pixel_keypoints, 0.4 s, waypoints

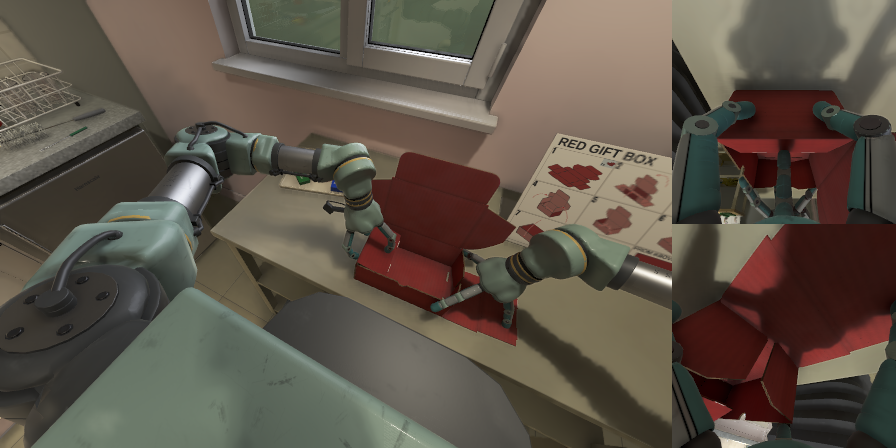R 308 172 586, -32 53 78, -10 80 -59, 142, tips 0 -108 128, 96 55 128, -94 54 130. L 87 53 626, 24 68 69, -7 -70 71, 76, tips 0 45 147, 39 -23 147, -41 -24 147. Base. Head 27 52. Camera 596, 0 -62 -79

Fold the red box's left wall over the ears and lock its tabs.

R666581508617560504629658510t500495495i493494507m497503496 L532485497529512500535552518t500492493i494504492m499500500 B500500500
